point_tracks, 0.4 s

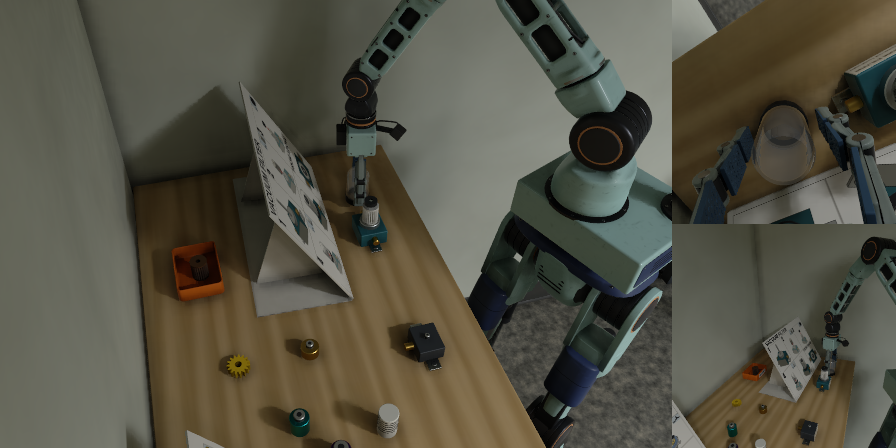R 51 -86 1465, 0 72 70, 3 70 -71, 72. Camera 1001, 1 -71 -70
0: (359.0, 143.1, 1.381)
1: (356.5, 172.3, 1.497)
2: (358.6, 198.8, 1.432)

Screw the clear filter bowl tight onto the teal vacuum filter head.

0: (359.1, 143.0, 1.380)
1: (357.0, 177.8, 1.483)
2: (358.2, 192.8, 1.446)
